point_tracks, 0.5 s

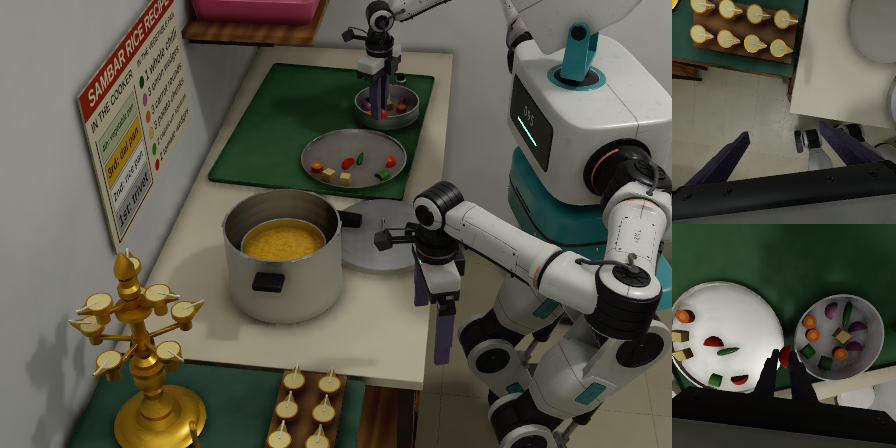R 109 -285 2150, 3 79 62, 57 -52 64, 19. L 161 175 1434, 2 78 62, -16 -61 78, 128. Base. Camera 1190, -3 -78 -62
0: (378.3, 68.4, 2.076)
1: (373.8, 114.2, 2.138)
2: (382.2, 107.6, 2.163)
10: (433.6, 273.5, 1.360)
11: (419.9, 296.6, 1.492)
12: (441.4, 358.4, 1.377)
base: (0.000, 0.000, 0.000)

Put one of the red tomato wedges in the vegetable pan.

0: (368.5, 58.4, 2.161)
1: (368.1, 103.1, 2.220)
2: (368.9, 96.1, 2.249)
10: (433.5, 273.4, 1.360)
11: (419.9, 296.6, 1.492)
12: (441.4, 358.3, 1.377)
